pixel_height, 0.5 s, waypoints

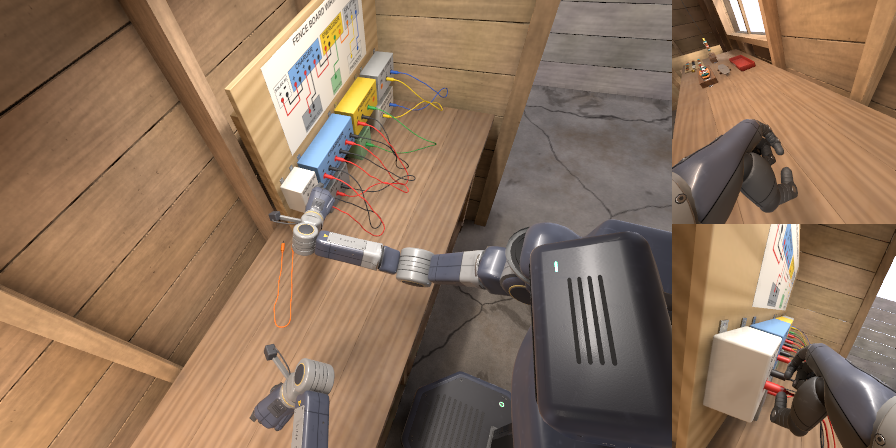R -202 847 705, -16 79 59, 43 -48 76, 11, tips 18 28 107, 17 65 108, 7 43 73, -10 41 65, -22 40 58. L -324 933 142, -32 90 30, 69 0 72, 10, tips 18 -29 106, 17 -65 108, 7 -43 74, -10 -40 66, -21 -39 59. Base. Camera 1047, -13 81 58, 99 16 0

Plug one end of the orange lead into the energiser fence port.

R315216202483468496499t500500500i500500500m500500500r500500501l500499501 L269398114501500500501t500500500i500500500m500500500r500500499l500500499 B500500500
